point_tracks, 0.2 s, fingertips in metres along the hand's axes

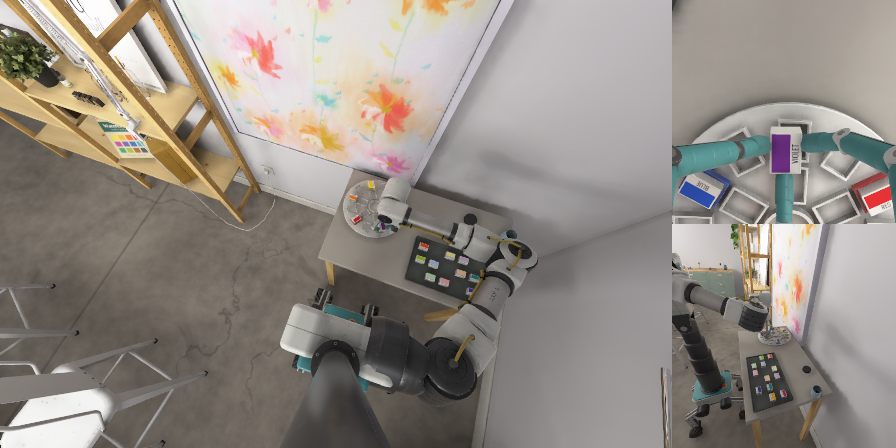R 194 5 1143, 1 36 93, -93 -34 14, 26, tips 0 -18 199, 18 11 199, -17 10 199. Base. Camera 1129, 0 -36 -93
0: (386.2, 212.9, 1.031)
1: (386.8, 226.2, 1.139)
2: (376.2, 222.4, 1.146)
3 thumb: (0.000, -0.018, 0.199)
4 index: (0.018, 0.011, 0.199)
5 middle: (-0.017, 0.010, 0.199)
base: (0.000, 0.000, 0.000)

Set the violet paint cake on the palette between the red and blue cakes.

0: (383.6, 212.4, 1.036)
1: (382.4, 225.2, 1.145)
2: (375.3, 222.4, 1.150)
3 thumb: (0.000, -0.008, 0.196)
4 index: (0.005, 0.002, 0.195)
5 middle: (-0.005, 0.003, 0.195)
